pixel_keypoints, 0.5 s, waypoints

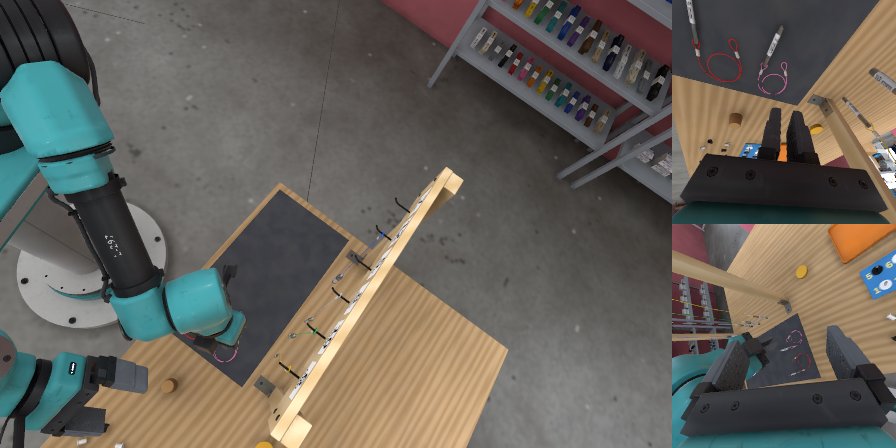R -321 259 535, 60 46 65, -71 68 17, 94. L -220 221 720, -7 56 83, 95 29 -12, 11. Camera 897, 20 -34 -92

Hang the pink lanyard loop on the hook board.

R187740500 L400636622408674600394674587
